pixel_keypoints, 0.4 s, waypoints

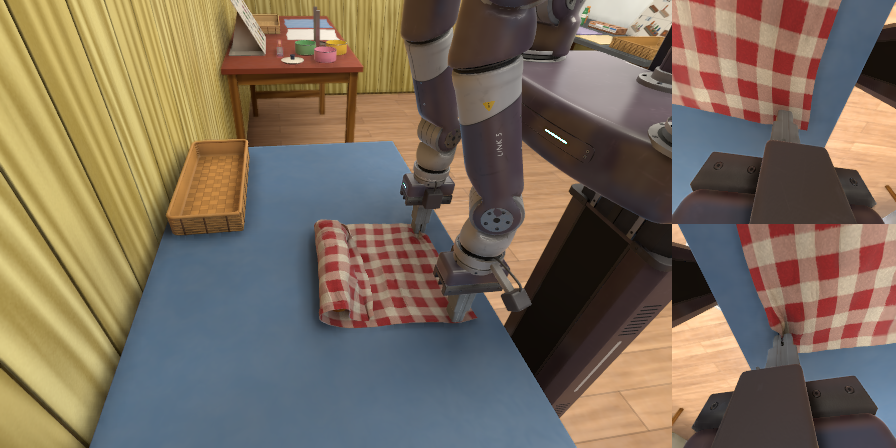R 183 3 794, -3 78 63, -99 5 -12, 2. L 204 149 611, -3 78 62, 99 -6 11, 0. Base. Camera 509, 3 -78 -63

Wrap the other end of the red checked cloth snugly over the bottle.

R590433502584501500577502502 L639549492629624495610626492 B500500500
